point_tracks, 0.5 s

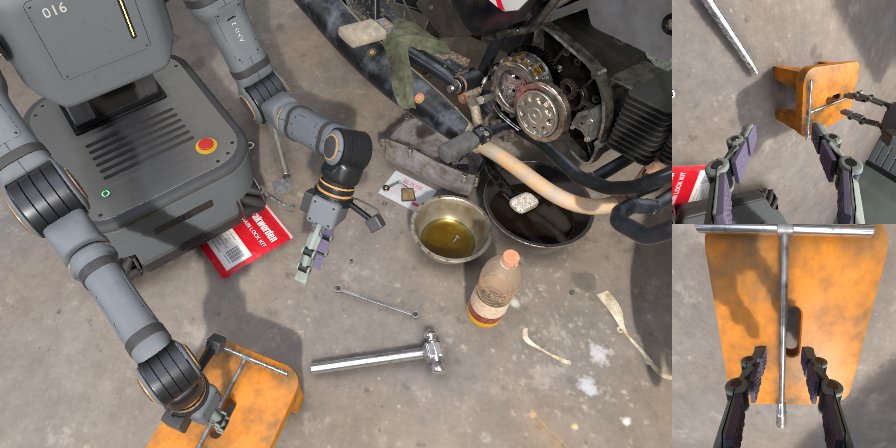R -216 325 892, 2 56 82, 92 31 -23, 40. L -46 78 964, -29 88 38, -32 28 -90, 64. Camera 1109, -2 -57 -82
0: (188.6, 395.8, 0.793)
1: (190.7, 410.1, 0.899)
2: (221.9, 424.2, 0.885)
10: (328.5, 206.9, 0.919)
11: (301.0, 274.6, 0.926)
12: (317.8, 258.1, 1.002)

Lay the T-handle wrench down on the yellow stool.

0: (175.4, 379.2, 0.735)
1: (179.4, 396.4, 0.841)
2: (212.5, 411.3, 0.827)
10: (328.5, 206.8, 0.919)
11: (301.0, 274.5, 0.926)
12: (317.9, 258.1, 1.002)
